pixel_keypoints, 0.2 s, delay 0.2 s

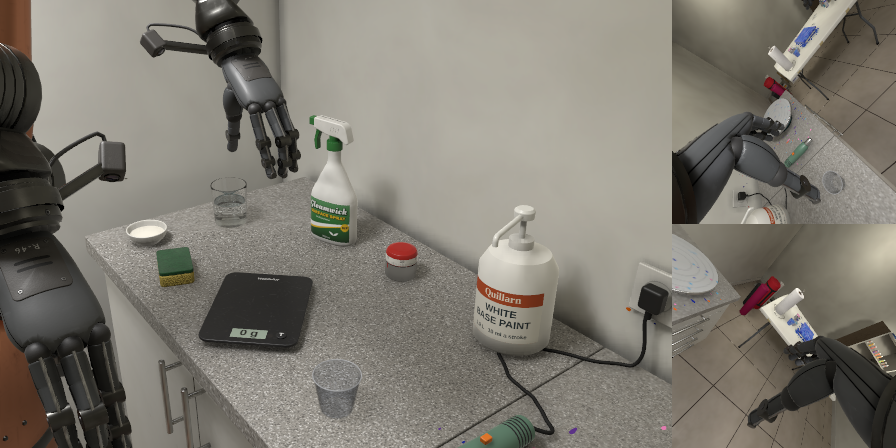R -163 117 450, -1 89 45, 60 37 -71, 81, tips 13 -10 103, 18 89 104, 3 90 105, -11 90 102. L -98 -80 809, -1 89 45, -60 -37 71, 81, tips 13 10 103, 18 -89 104, 3 -89 105, -11 -90 102. Camera 1575, 1 -89 -45

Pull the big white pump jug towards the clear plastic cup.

R219524501227706501279834501 L414248504398382501440419506t500496501i500505501m500505500r500505500
